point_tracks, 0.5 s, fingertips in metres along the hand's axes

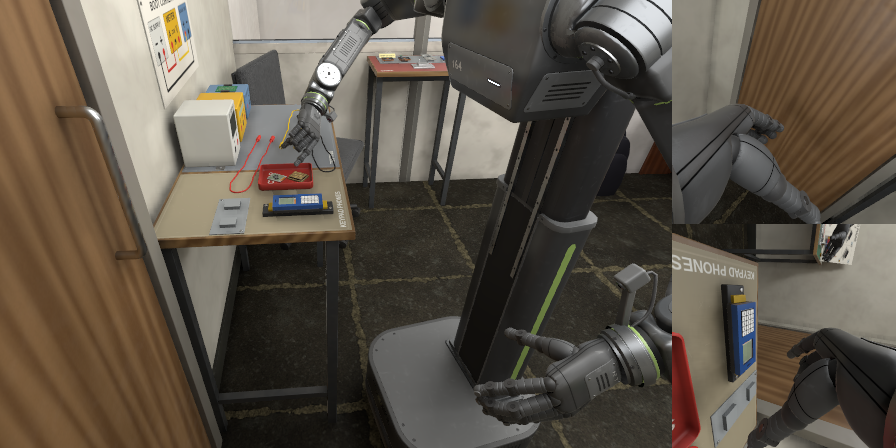R -105 -164 924, -70 70 15, 38 54 -75, 61, tips 13 -11 103, 13 89 104, 5 37 62, -8 34 56, -18 33 50. L 197 167 476, -69 7 73, 60 -52 61, 81, tips 13 10 103, 18 -89 104, 3 -90 105, -11 -90 102, -24 -88 86. Base. Camera 517, 1 -81 -58
0: (325.6, 114.5, 0.906)
1: (284.9, 145.7, 0.954)
2: (295.3, 159.9, 0.893)
3 thumb: (0.013, -0.011, 0.103)
4 index: (0.013, 0.089, 0.104)
5 middle: (0.005, 0.037, 0.062)
6 ring: (-0.008, 0.034, 0.056)
7 little: (-0.018, 0.033, 0.050)
10: (618.3, 383.8, 0.389)
11: (511.7, 332.6, 0.507)
12: (483.0, 394.2, 0.445)
13 thumb: (0.013, 0.010, 0.103)
14 index: (0.018, -0.089, 0.104)
15 middle: (0.003, -0.090, 0.105)
16 ring: (-0.011, -0.090, 0.102)
17 little: (-0.024, -0.088, 0.086)
base: (0.000, 0.000, 0.000)

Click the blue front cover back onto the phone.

0: (324.9, 111.9, 0.911)
1: (283.6, 143.0, 0.955)
2: (295.0, 156.7, 0.895)
4 index: (0.013, 0.088, 0.104)
10: (618.4, 383.6, 0.389)
11: (511.8, 332.4, 0.507)
12: (483.1, 394.0, 0.446)
